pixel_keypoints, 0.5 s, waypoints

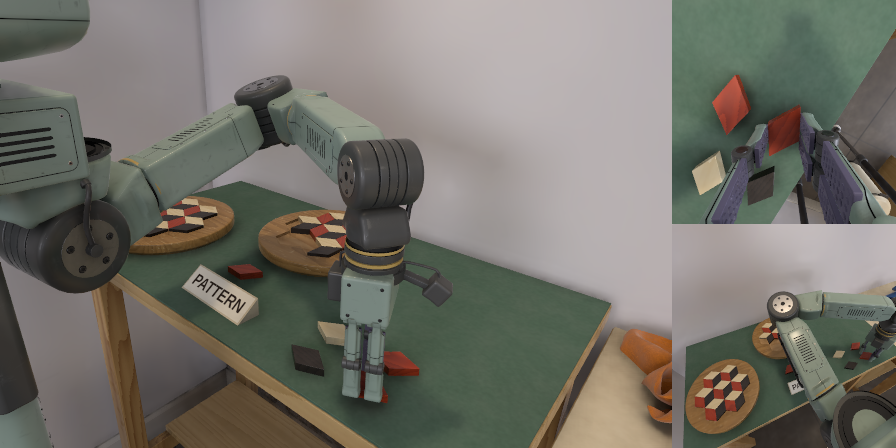R 36 176 564, -3 92 38, -25 36 -90, 33. Base. Camera 1270, 3 -92 -38

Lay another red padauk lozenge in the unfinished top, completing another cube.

R522507564524624548511650570 B500500500
